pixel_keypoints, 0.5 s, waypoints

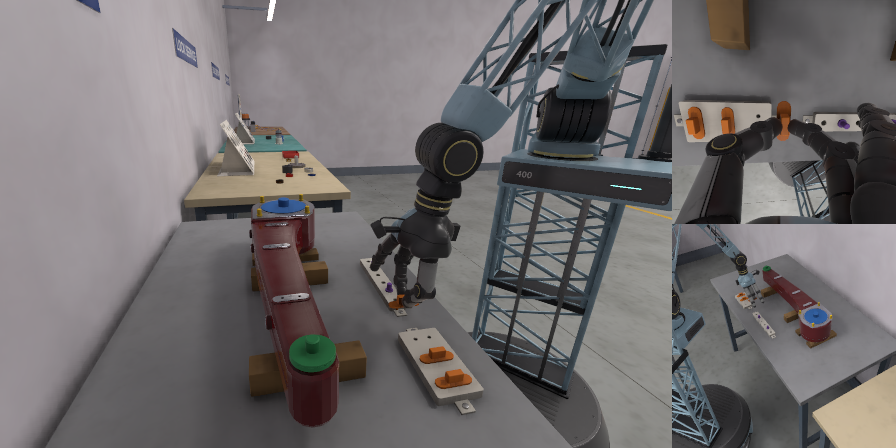R 136 134 652, -15 90 41, -21 -43 88, 5, tips 0 -14 175, 30 102 173, 0 14 177, -30 102 173. Camera 441, 1 -94 -34

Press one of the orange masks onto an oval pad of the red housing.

R538461598528543597525536586t500521489i500493503m500468483r500492503
